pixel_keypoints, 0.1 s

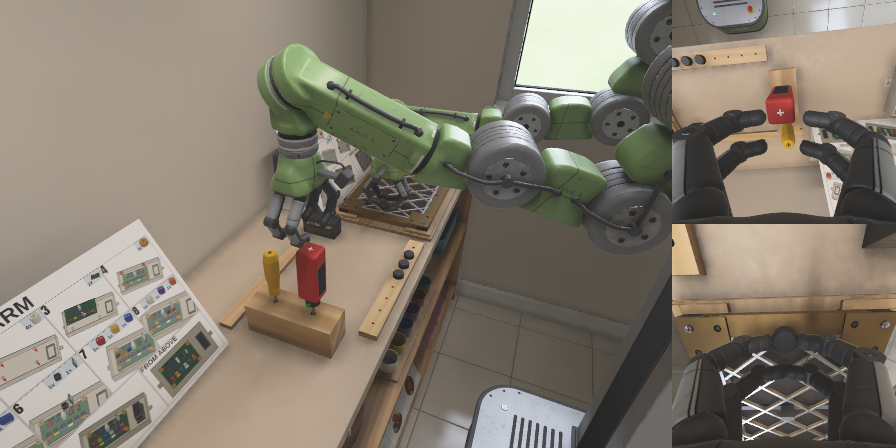R 143 -55 1184, 3 83 56, -90 -22 38, 20, tips 18 -17 130, 18 19 130, -18 6 130, -18 -6 130. L -51 14 714, 3 83 56, -54 49 -69, 36, tips 19 26 131, 18 -26 131, -18 -26 131, -18 26 131. Base. Camera 676, -3 -83 -56

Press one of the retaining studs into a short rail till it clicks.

R551418507553476509545473504t500508496i500486494m500489494r500511493 L464416500458524498480498503t500500500i500500500m500500500r500500500 B500500500
